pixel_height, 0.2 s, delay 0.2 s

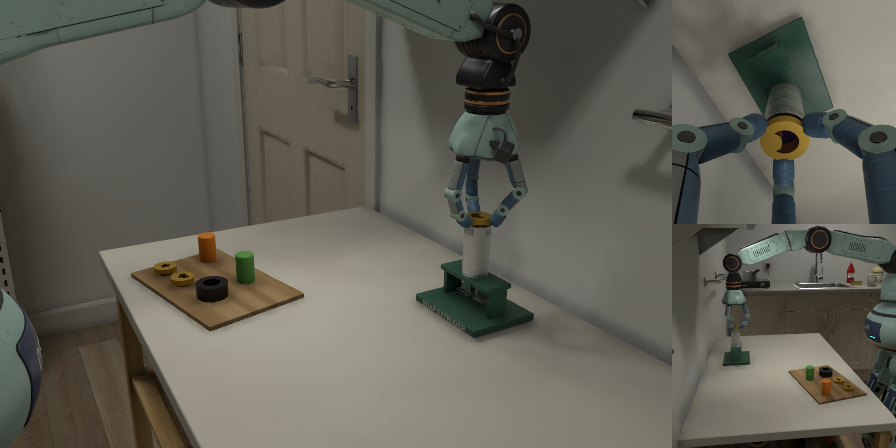R 200 302 906, 0 100 3, -90 -1 44, 32, tips 0 -23 146, 21 12 145, -21 12 146. Base. Camera 454, 0 33 95, 100 1 0

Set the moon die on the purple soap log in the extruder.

R478217147500500500485t500510496i486493493m514492493
